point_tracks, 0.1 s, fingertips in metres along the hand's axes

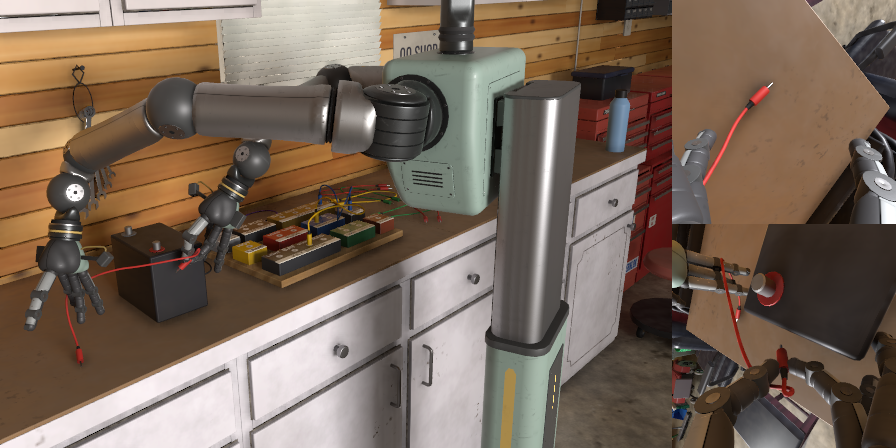R -297 66 1373, -54 84 1, 31 19 93, 5, tips 0 -13 144, 23 85 141, 0 10 147, -23 85 143. L -514 175 1242, -7 100 -5, -23 -6 -97, 126, tips 0 74 145, 23 -103 129, 0 -74 147, -23 -103 129. Base. Camera 658, -2 -94 -33
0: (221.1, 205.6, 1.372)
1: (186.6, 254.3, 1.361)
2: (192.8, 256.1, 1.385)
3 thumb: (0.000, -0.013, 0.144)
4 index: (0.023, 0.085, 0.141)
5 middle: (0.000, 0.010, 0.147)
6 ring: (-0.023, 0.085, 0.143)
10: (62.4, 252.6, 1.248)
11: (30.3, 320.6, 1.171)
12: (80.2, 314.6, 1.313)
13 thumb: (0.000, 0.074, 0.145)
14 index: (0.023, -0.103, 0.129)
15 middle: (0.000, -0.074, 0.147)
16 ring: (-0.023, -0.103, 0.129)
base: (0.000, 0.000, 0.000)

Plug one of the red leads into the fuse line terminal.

0: (220.8, 205.8, 1.372)
1: (186.8, 254.7, 1.363)
2: (191.8, 256.2, 1.382)
3 thumb: (0.000, 0.011, 0.132)
4 index: (0.023, 0.079, 0.144)
5 middle: (0.000, -0.025, 0.124)
6 ring: (-0.023, 0.089, 0.140)
10: (64.8, 252.2, 1.248)
11: (33.9, 320.0, 1.174)
12: (81.6, 314.3, 1.311)
13 thumb: (0.000, 0.069, 0.145)
14 index: (0.023, -0.103, 0.130)
15 middle: (0.000, -0.068, 0.147)
16 ring: (-0.023, -0.106, 0.126)
